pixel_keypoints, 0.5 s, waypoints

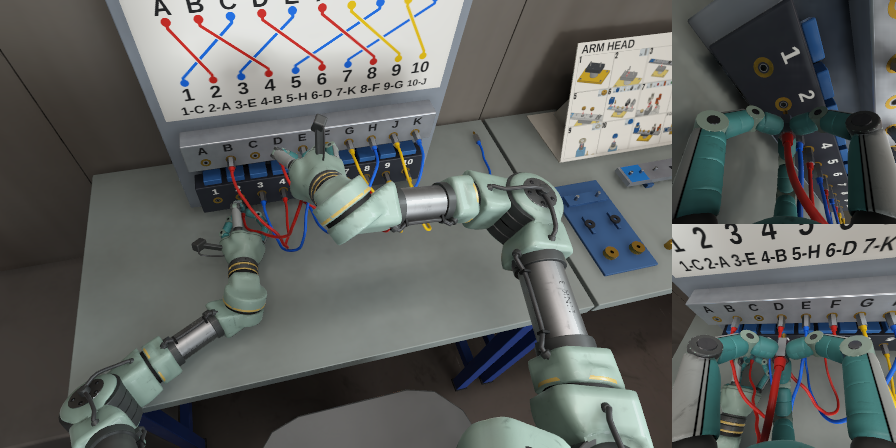R -65 -115 763, -35 -41 84, 81 32 49, 9, tips 0 -15 131, 10 5 131, -11 4 131. L -210 -33 957, -15 -78 61, -8 -61 -79, 10, tips 0 15 130, 11 -3 130, -12 -3 130. Base. Camera 1698, 3 -57 -82

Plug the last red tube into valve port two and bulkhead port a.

R484435499458399503468406497t500507496i492493493m508493493 L407529519404461521407470513t500494496i493503495m507506494 B500500500
